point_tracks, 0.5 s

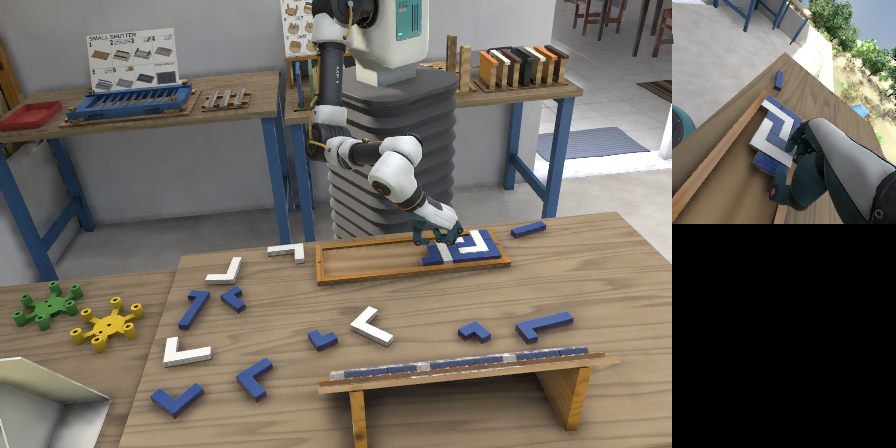R 225 48 1175, 7 83 55, 100 -8 1, 16, tips 18 25 107, 17 69 108, 6 43 74, -10 41 66, -21 39 59. Base. Camera 1536, -8 -85 -52
0: (437.7, 198.3, 1.110)
1: (427.3, 245.1, 1.175)
2: (443.5, 243.7, 1.176)
3: (0.018, 0.025, 0.107)
4: (0.017, 0.069, 0.108)
5: (0.006, 0.043, 0.074)
6: (-0.010, 0.041, 0.066)
7: (-0.021, 0.039, 0.059)
base: (0.000, 0.000, 0.000)

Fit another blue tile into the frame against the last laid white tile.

0: (437.8, 198.5, 1.109)
1: (427.5, 245.3, 1.175)
2: (443.5, 243.9, 1.175)
3: (0.018, 0.025, 0.106)
base: (0.026, 0.012, 0.184)
